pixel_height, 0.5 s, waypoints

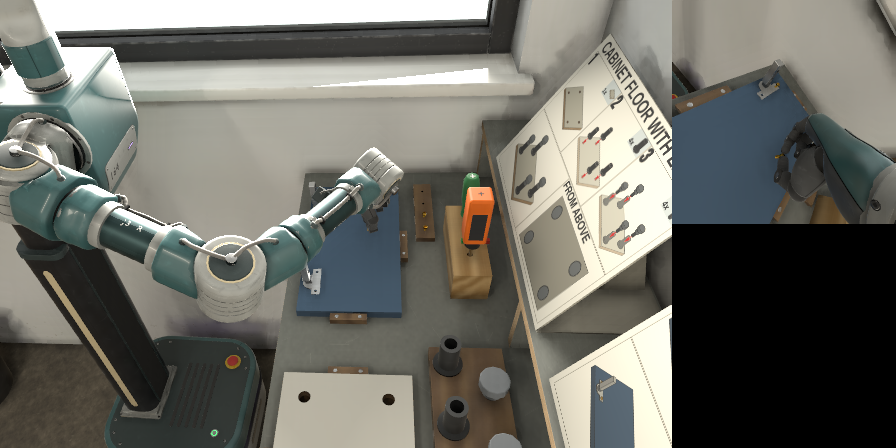R 24 799 804, 13 99 -8, -20 10 97, 0, tips 17 35 106, 19 55 107, 7 44 66, -10 41 60, -21 40 54. Base. Camera 851, -4 70 71, 100 6 0

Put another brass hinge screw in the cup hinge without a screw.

R344239055496456499500t501503498i500497498m500500500r499501499l500500500
